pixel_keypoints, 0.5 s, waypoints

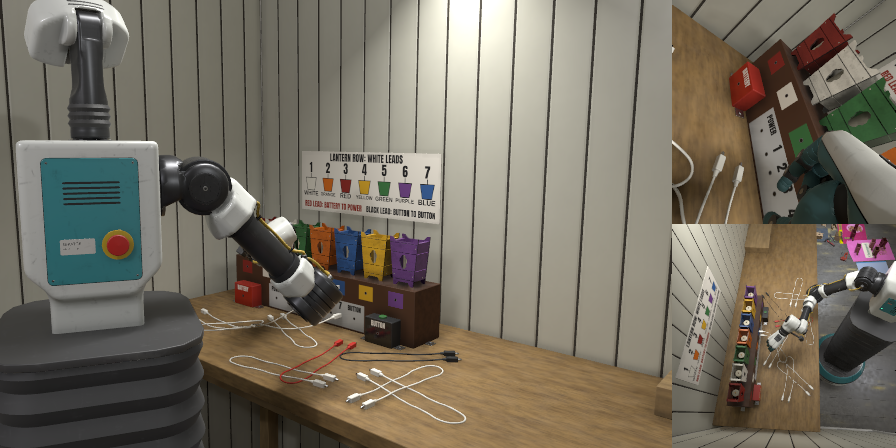R -143 171 1667, 19 91 38, -21 -34 92, 11, tips 16 29 125, 15 66 125, 6 43 74, -10 40 66, -21 39 59. Base. Camera 530, 0 -99 -14

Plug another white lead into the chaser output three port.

R439532501449593498448584503t500500500i500500500m500500500r500500500l500501499 B572497472
